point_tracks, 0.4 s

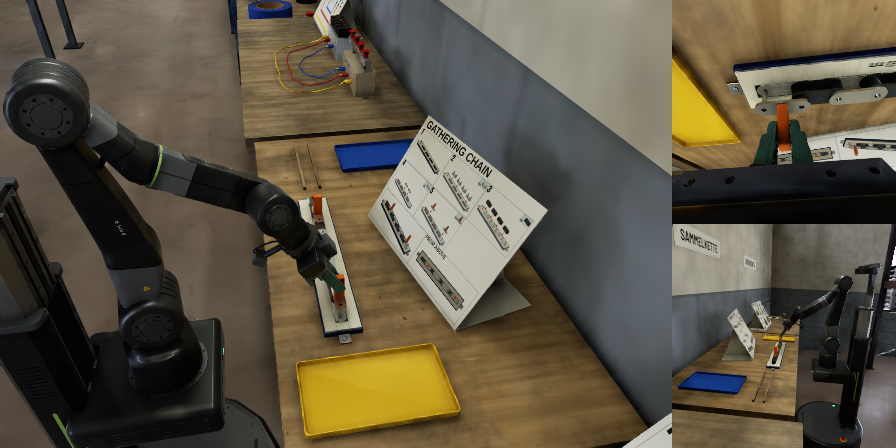R 3 118 1004, 51 63 58, -16 -60 79, 13. Base. Camera 793, 0 -79 -61
0: (303.8, 245.4, 0.934)
1: (337.8, 287.8, 0.991)
2: (335.2, 276.3, 1.017)
base: (0.000, 0.000, 0.000)

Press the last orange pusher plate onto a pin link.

0: (303.9, 249.7, 0.940)
1: (337.1, 289.2, 1.002)
2: (335.5, 282.2, 1.018)
